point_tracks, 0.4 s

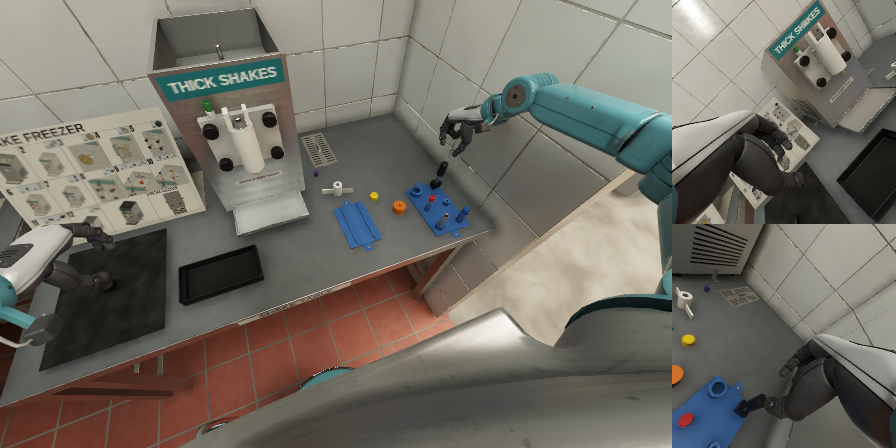R 315 -215 690, 0 56 83, -40 -76 52, 22, tips 15 21 124, 16 72 125, 7 44 74. L -392 61 415, -6 29 96, 17 95 -28, 36, tips 16 -21 124, 24 -72 125, 6 -72 125. Base. Camera 1344, 0 -57 -82
0: (467.6, 104.0, 0.591)
1: (453.5, 150.1, 0.679)
2: (443.9, 141.0, 0.701)
3: (0.015, 0.021, 0.124)
4: (0.016, 0.072, 0.125)
5: (0.007, 0.044, 0.074)
10: (15.3, 244.6, 0.300)
11: (98.1, 276.3, 0.407)
12: (101.1, 243.4, 0.422)
13: (0.016, -0.021, 0.124)
14: (0.024, -0.072, 0.125)
15: (0.006, -0.072, 0.125)
base: (0.000, 0.000, 0.000)

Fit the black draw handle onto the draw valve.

0: (467.5, 112.1, 0.612)
1: (453.9, 156.0, 0.700)
2: (444.8, 147.1, 0.722)
3: (0.015, 0.020, 0.124)
4: (0.015, 0.072, 0.125)
5: (0.007, 0.043, 0.074)
10: (15.5, 244.8, 0.300)
11: (98.2, 276.4, 0.407)
12: (101.1, 243.5, 0.423)
